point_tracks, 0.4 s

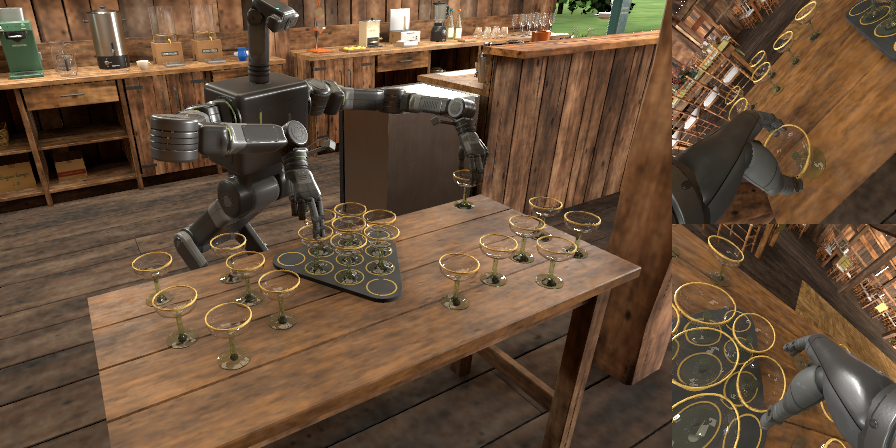R -63 -1 1235, 0 90 43, 37 40 -84, 96, tips 15 -13 123, 24 106 124, 6 106 126, -10 40 65, -21 39 58. L 426 -154 1595, 2 90 43, -26 -41 87, 78, tips 14 -2 124, 24 -95 125, 6 -95 125, -10 -40 59, -21 -40 54. Base. Camera 1423, -2 -90 -43
0: (308.7, 177.5, 1.183)
1: (302.6, 213.8, 1.283)
2: (317.9, 232.1, 1.186)
3: (0.015, -0.013, 0.123)
4: (0.024, 0.106, 0.124)
5: (0.006, 0.106, 0.126)
6: (-0.010, 0.040, 0.065)
7: (-0.021, 0.039, 0.058)
10: (470.2, 139.5, 1.543)
11: (459.2, 170.7, 1.638)
12: (473.9, 180.7, 1.552)
13: (0.014, -0.002, 0.124)
14: (0.024, -0.095, 0.125)
15: (0.006, -0.095, 0.125)
16: (-0.010, -0.040, 0.059)
17: (-0.021, -0.040, 0.054)
base: (0.000, 0.000, 0.000)

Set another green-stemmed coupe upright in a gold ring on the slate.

0: (287.9, 189.9, 1.105)
1: (286.6, 227.0, 1.208)
2: (295.5, 248.7, 1.107)
5: (0.006, 0.106, 0.125)
7: (-0.021, 0.039, 0.060)
10: (456.0, 134.7, 1.500)
11: (444.6, 167.8, 1.587)
12: (461.0, 175.9, 1.520)
13: (0.017, -0.037, 0.121)
14: (0.023, -0.074, 0.126)
15: (0.006, -0.078, 0.124)
16: (-0.010, -0.041, 0.057)
17: (-0.021, -0.042, 0.051)
